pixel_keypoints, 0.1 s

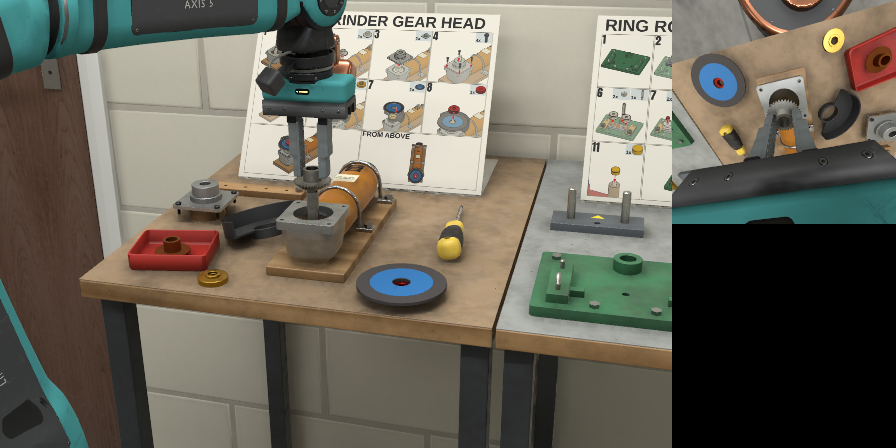R -32 -74 1217, 3 93 38, -95 -9 29, 23. Camera 532, -3 -93 -38

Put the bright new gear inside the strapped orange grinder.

R471291503483426506469424500
